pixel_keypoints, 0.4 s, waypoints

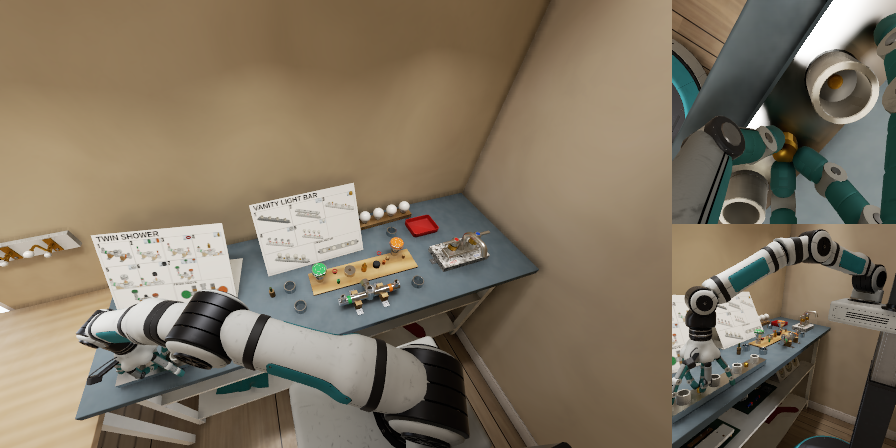R -549 418 787, 0 69 72, 4 -72 69, 12, tips 0 -13 146, 89 -30 145, 8 12 146, -9 11 147, -89 -29 145. Base. Camera 910, 0 -69 -72

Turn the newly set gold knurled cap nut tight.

R299681502317705510324699492t500511495i500500500m495493496r506492495l500500500
